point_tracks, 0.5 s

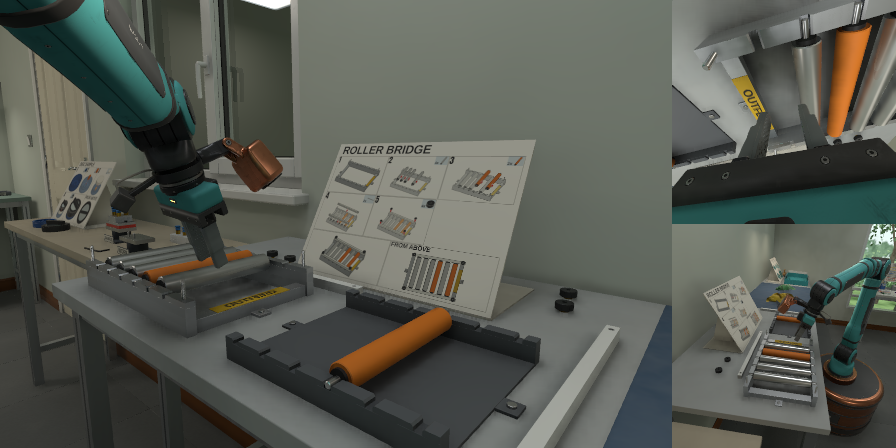R -196 49 682, 19 87 45, -74 -17 65, 38. Camera 248, -1 -99 -16
0: (183.1, 184.4, 0.628)
1: (220.2, 258.4, 0.663)
2: (199.8, 250.4, 0.700)

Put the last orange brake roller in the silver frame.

0: (240.7, 186.3, 0.522)
1: (276.4, 273.4, 0.565)
2: (249.4, 259.3, 0.601)
